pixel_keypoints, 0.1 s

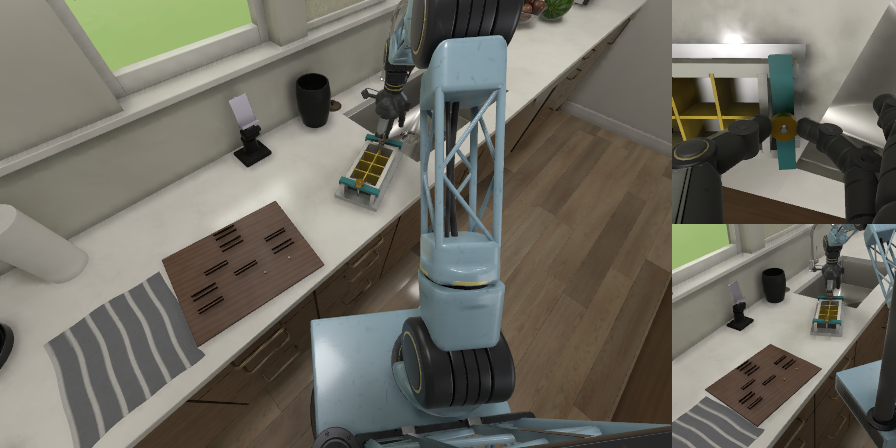R 179 -326 1014, -1 55 84, 46 -74 49, 22, tips 0 -24 175, 30 95 176, 0 22 177, -30 95 176. Camera 1675, 0 -55 -83

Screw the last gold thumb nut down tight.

R553321499546369502548362495t500527488i500500500m500459479r500500500
